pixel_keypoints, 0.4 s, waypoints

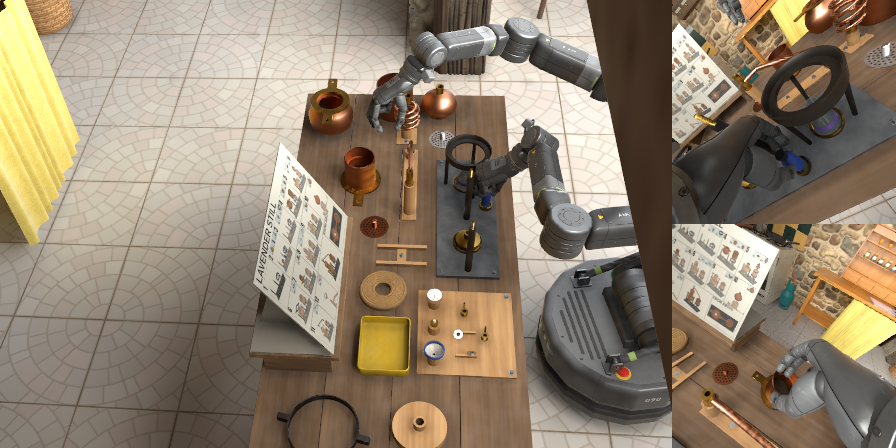R 137 -255 2085, 4 83 55, -100 7 -4, 31, tips 15 24 125, 24 69 125, 6 70 126, -10 40 66, -21 39 59. L 402 -87 2129, 2 66 75, 100 5 -7, 16, tips 15 -30 124, 24 -61 126, 6 -60 125, -10 -43 56, -22 -42 51. Base. Camera 1636, -5 -66 -75

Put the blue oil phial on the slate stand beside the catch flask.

R551289500560352500542354500t500500500i500500500r500501499l500500500 L655405501654453502645452502t503482495i498510497m500508496r500500500l500500500 B500500500
